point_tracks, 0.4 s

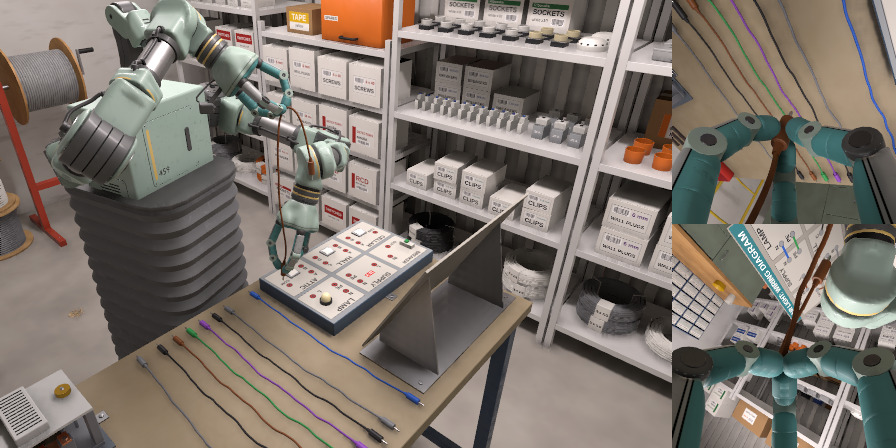R -96 -216 955, 77 58 27, 2 -45 89, 0, tips 0 -9 134, 7 4 133, -6 4 134. L -112 91 1112, -29 94 17, 61 4 79, 7, tips 0 10 145, 11 -6 146, -11 -6 146. Base. Camera 841, -1 -86 -50
0: (231.7, 67.2, 0.922)
1: (283.5, 110.4, 0.946)
2: (284.6, 107.8, 0.964)
3: (0.000, -0.009, 0.134)
4: (0.007, 0.004, 0.133)
5: (-0.006, 0.004, 0.134)
10: (299.0, 212.9, 1.092)
11: (288.2, 264.2, 1.123)
12: (279.8, 264.5, 1.102)
13: (0.000, 0.010, 0.145)
14: (0.011, -0.006, 0.146)
15: (-0.011, -0.006, 0.146)
base: (0.000, 0.000, 0.000)

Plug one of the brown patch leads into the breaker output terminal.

0: (239.6, 70.5, 0.932)
1: (290.6, 113.2, 0.959)
2: (291.2, 110.6, 0.976)
3: (0.000, -0.002, 0.129)
4: (-0.002, -0.002, 0.127)
5: (0.004, -0.002, 0.127)
10: (306.1, 208.1, 1.108)
11: (296.2, 258.7, 1.141)
12: (287.7, 259.2, 1.119)
13: (0.000, -0.007, 0.135)
14: (-0.013, 0.007, 0.129)
15: (0.013, 0.007, 0.129)
